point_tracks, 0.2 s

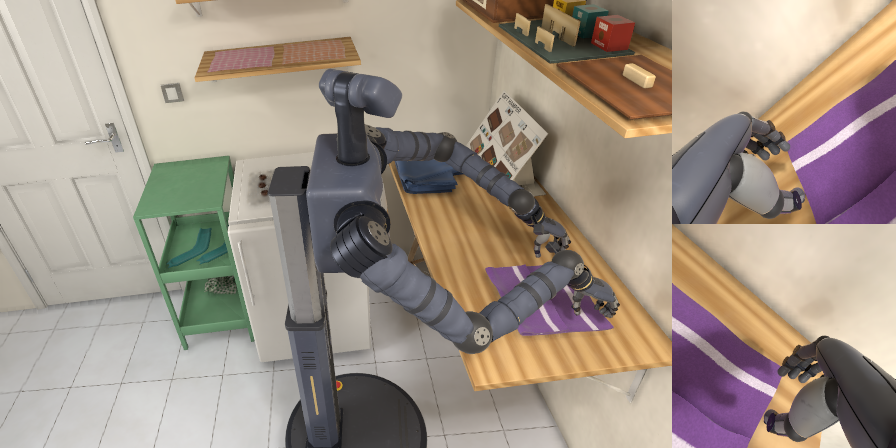R 685 231 1351, 9 81 58, 98 -16 7, 46, tips 15 18 124, 21 76 125, 4 82 125, -12 83 122, -27 80 110. L 662 90 1547, 10 80 60, -99 9 4, 49, tips 15 -16 124, 21 -78 126, 4 -82 126, -12 -82 122, -27 -82 110. Base. Camera 1103, -7 -80 -59
0: (596.8, 275.2, 1.281)
1: (575.8, 310.2, 1.349)
2: (598.9, 306.0, 1.353)
3: (0.015, 0.018, 0.124)
4: (0.021, 0.076, 0.125)
5: (0.004, 0.082, 0.125)
6: (-0.012, 0.083, 0.122)
7: (-0.027, 0.080, 0.110)
10: (554.4, 221.2, 1.475)
11: (536.7, 253.0, 1.548)
12: (559.3, 250.9, 1.546)
13: (0.015, -0.016, 0.124)
14: (0.021, -0.078, 0.126)
15: (0.004, -0.082, 0.126)
16: (-0.012, -0.082, 0.122)
17: (-0.027, -0.082, 0.110)
base: (0.000, 0.000, 0.000)

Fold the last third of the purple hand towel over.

0: (602.9, 276.5, 1.284)
1: (583.0, 311.1, 1.352)
2: (603.1, 307.6, 1.356)
3: (0.015, 0.020, 0.124)
4: (0.021, 0.071, 0.125)
5: (0.004, 0.072, 0.125)
6: (-0.013, 0.072, 0.122)
7: (-0.027, 0.074, 0.109)
10: (559.5, 221.7, 1.480)
11: (543.8, 253.5, 1.552)
12: (562.0, 251.8, 1.550)
13: (0.015, -0.021, 0.124)
14: (0.021, -0.072, 0.125)
15: (0.004, -0.074, 0.125)
16: (-0.012, -0.073, 0.122)
17: (-0.027, -0.075, 0.109)
